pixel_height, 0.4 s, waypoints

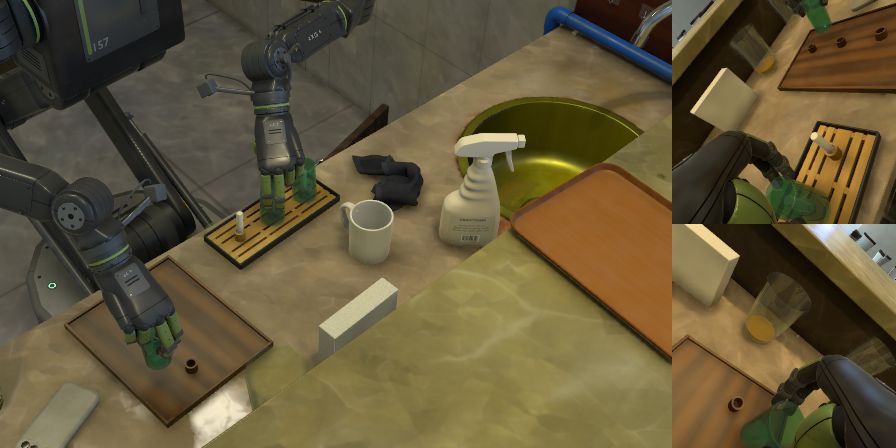R -231 1056 808, 0 100 0, 70 1 -72, 36, tips 15 17 124, 24 67 125, 7 68 125, -10 42 56, -22 42 51. L -82 1082 1139, 3 100 1, -18 0 98, 36, tips 16 -20 124, 24 -71 125, 6 -71 125, -10 -43 56, -22 -42 51. Base. Camera 1153, 2 71 70, 100 -2 0

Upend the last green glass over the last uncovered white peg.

R150300175502501499486t502521495i498490497m499489496r500500500l500500500 L271187080500500500522t500511500i500488500m500489500r500503508l501503507 B500500500
